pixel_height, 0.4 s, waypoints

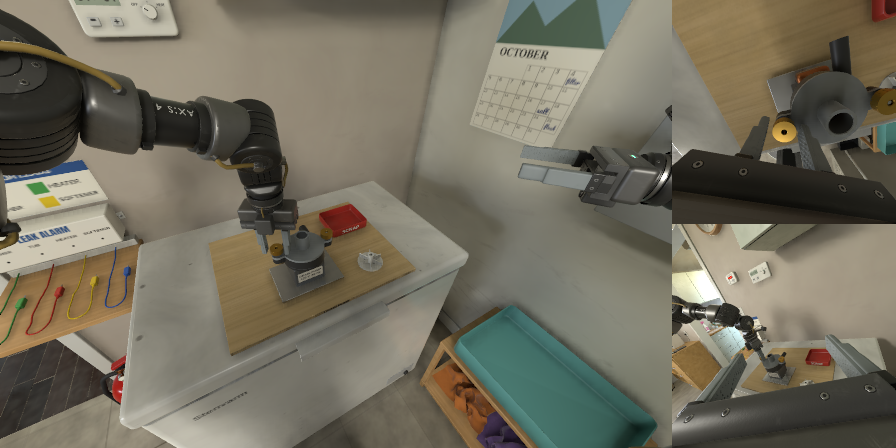R 305 171 373, -83 7 55, 55 11 83, 110. L -138 406 421, 0 100 0, 100 0 -4, 41. Base. Camera 548, 0 62 78, 100 0 0

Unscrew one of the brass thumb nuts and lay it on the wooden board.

R529160377 L275247142500614500500
